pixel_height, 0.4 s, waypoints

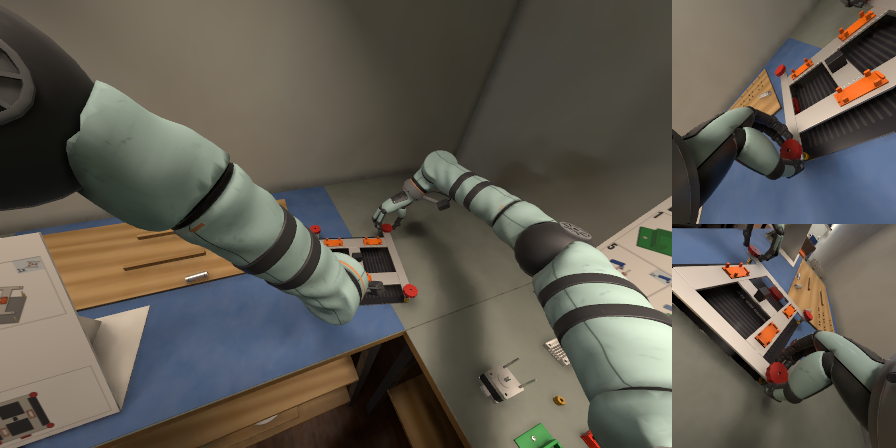R 168 435 483, 0 100 0, -99 0 -10, 28, tips 13 19 104, 20 60 105, 6 60 106. L -22 435 258, 0 100 0, 44 0 -90, 29, tips 13 -18 104, 20 -60 105, 5 -60 105. Base. Head -12 30. Camera 483, 3 66 75, 100 -4 0

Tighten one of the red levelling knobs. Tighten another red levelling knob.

R386226048500535500481t502515496i499493498m499492497 L316294048500535500482t500487497i499507499m500506498
